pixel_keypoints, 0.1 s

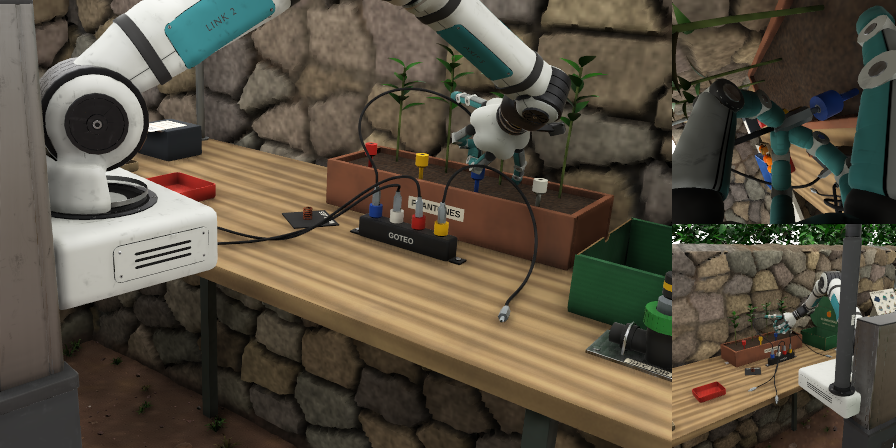R 251 -137 1376, -22 22 95, -77 55 -31, 6, tips 0 -13 133, 89 -29 146, 3 12 133, -7 4 132, -96 -31 142. Base. Camera 476, 4 -94 -33

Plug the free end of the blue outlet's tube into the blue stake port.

R668356499644387499636395500t500509494i500500500m500492494r508495494l500500500 B500500500
